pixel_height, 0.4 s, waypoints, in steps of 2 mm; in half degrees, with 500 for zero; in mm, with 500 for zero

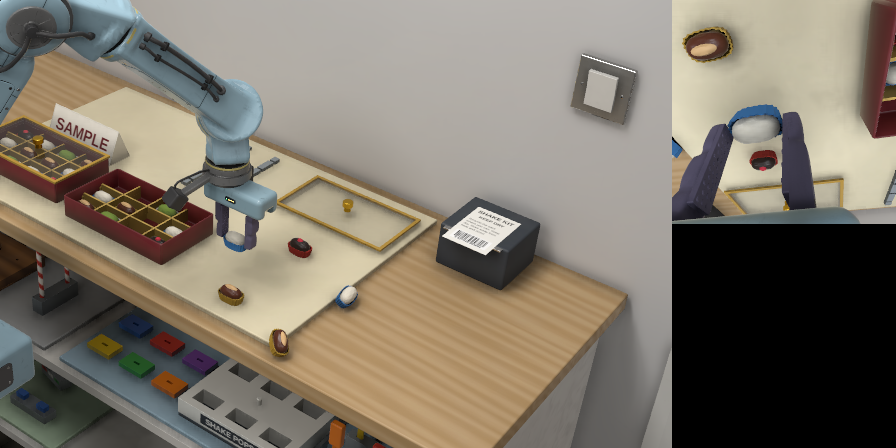R -94 882 1359, 0 100 0, -82 0 57, 41. Camera 1850, 4 54 84, 100 -8 0

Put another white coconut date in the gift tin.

R150200485499502501499
